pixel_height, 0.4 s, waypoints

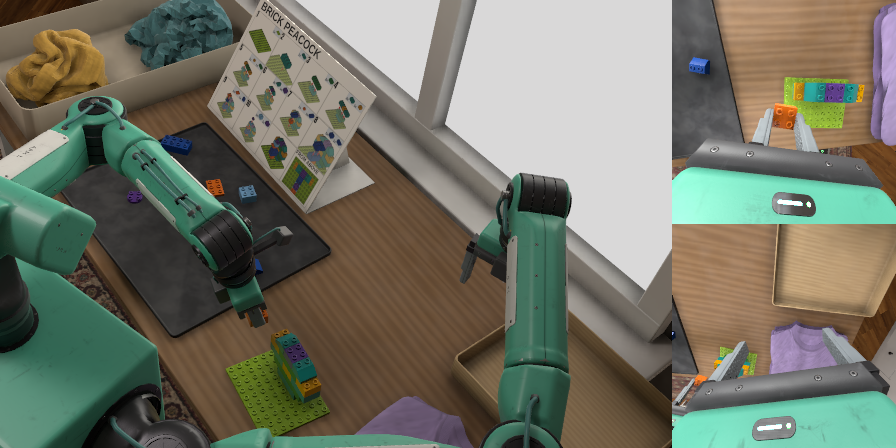R 352 947 765, 0 100 0, 81 0 -58, 110. L -32 1086 807, 25 96 10, 36 0 -93, 30. Camera 1225, 7 73 68, 100 -10 0

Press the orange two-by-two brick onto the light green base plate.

R499293278500500500500 L260363097499489500470
